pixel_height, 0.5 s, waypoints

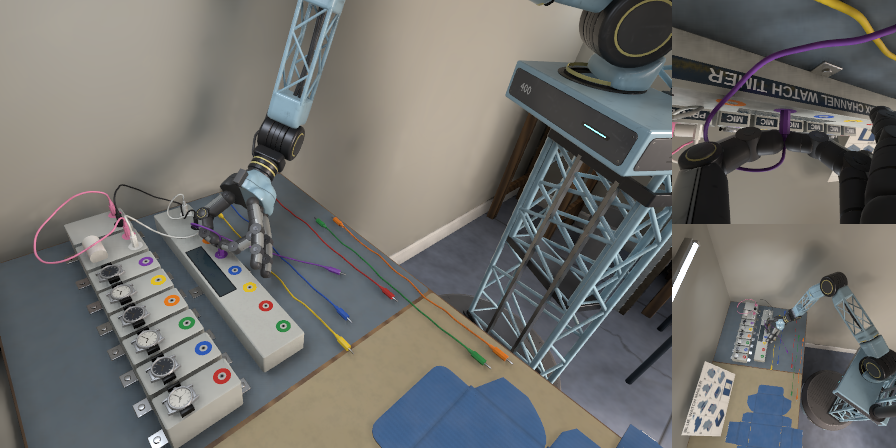R -188 540 594, -37 53 -76, 90 2 -43, 0, tips 0 -12 155, 30 106 171, 0 10 158, -30 106 171. Base. Camera 612, 6 61 79, 100 -9 0

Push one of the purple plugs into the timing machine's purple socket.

R217250060500500499501t500515492i500496503m500473483r500494503 B500500500
